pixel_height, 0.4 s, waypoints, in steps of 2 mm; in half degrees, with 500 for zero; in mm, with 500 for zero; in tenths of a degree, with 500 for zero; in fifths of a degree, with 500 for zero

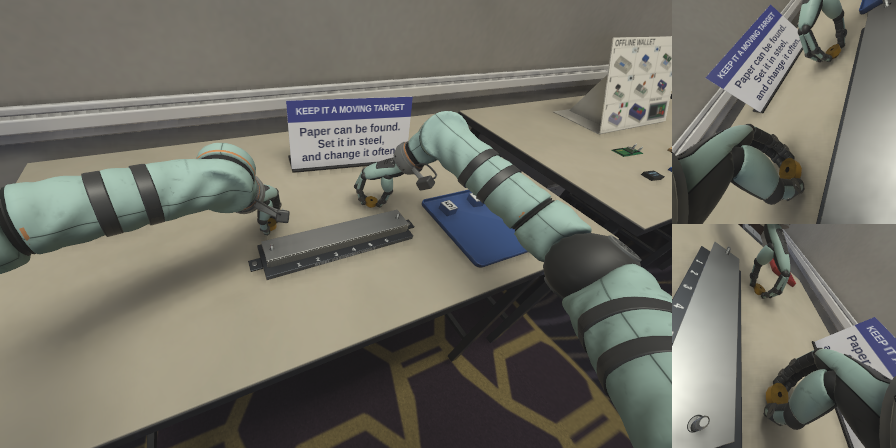R 109 404 488, 0 100 0, -93 0 37, 21, tips 12 21 104, 20 54 105, 6 55 105. L -104 406 401, 0 100 1, -15 1 -99, 21, tips 13 -22 104, 20 -56 105, 5 -56 105. Base. Head -14 27. Camera 1220, 5 70 71, 100 -7 0

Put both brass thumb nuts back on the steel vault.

R372193417500500500486t502511497i499493498m499495499 L268216415500500500485t501492498i500504500m500505499 B500500500 E505499
